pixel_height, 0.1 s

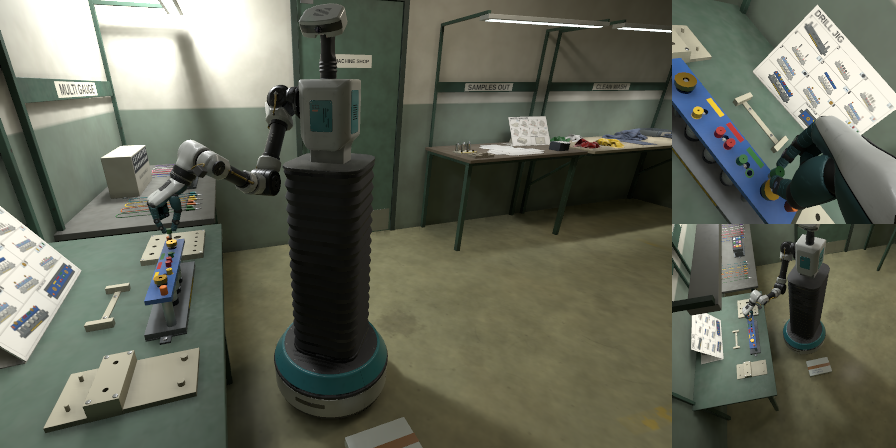R -481 374 895, -2 100 -1, -79 -2 -61, 2, tips 15 35 124, 16 59 126, 7 45 63, -10 43 56, -22 42 51. Base. Camera 555, 0 38 93, 100 0 0

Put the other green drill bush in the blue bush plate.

R167237157499494500498t500508498i501492498m500500500r500500501l500500500 B500500500
